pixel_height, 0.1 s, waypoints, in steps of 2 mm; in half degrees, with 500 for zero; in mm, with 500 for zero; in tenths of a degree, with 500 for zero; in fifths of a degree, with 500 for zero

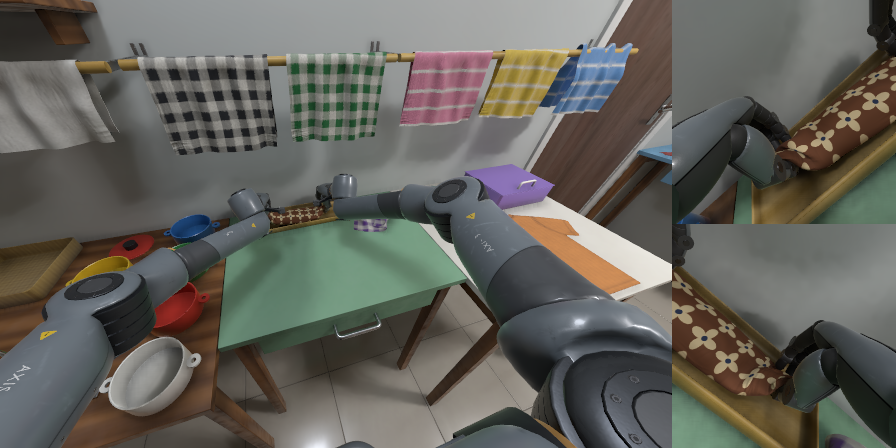R -47 512 714, -9 97 23, -39 -24 89, 18, tips 17 30 123, 25 65 124, 6 65 124, -13 40 66. L -252 505 647, -7 96 26, 15 27 -95, 20, tips 17 -28 123, 25 -65 124, 6 -65 124, -13 -41 66. Base. Head -17 40. Camera 1318, 0 64 77, 100 0 0

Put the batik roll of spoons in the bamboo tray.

R323206403499500500521t500485500i500506500m500506500r500500500 L265214407499499500510t500505500i500494500m500494500r500500500 B500500500 E499500
